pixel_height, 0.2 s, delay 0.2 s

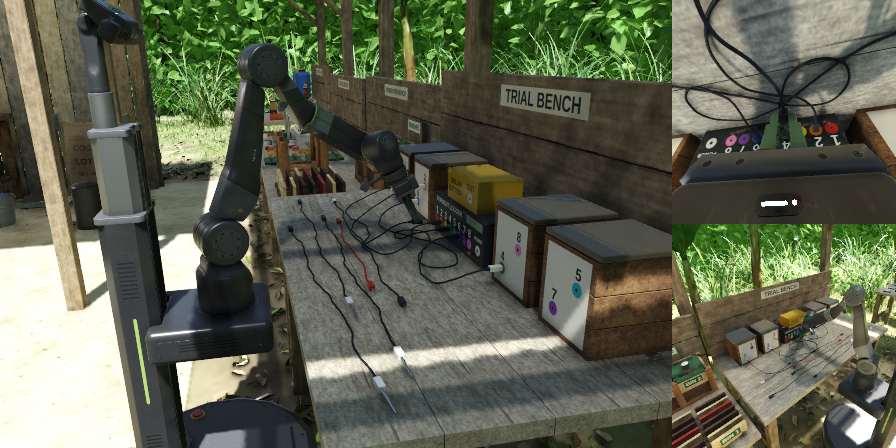R 206 434 1407, 43 90 3, -6 0 100, 12. Base. Camera 512, -1 30 95, 100 3 0

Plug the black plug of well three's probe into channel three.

R428220056500487500488 B500500500
